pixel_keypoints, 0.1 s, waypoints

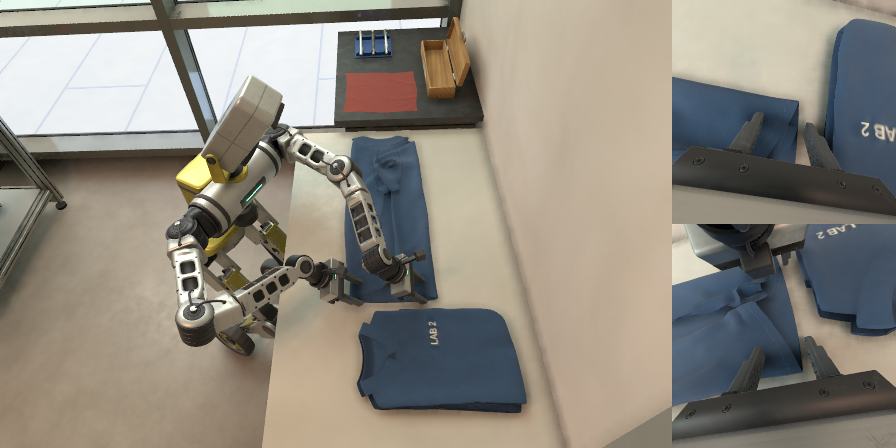R 63 193 1293, 76 39 52, -2 81 -59, 57. L 240 187 1285, 65 46 60, -3 81 -59, 56. Base. Camera 1959, -6 -62 -78

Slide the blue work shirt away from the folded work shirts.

R489579501521582501521618501 L559574503585617502582581502 B500500500
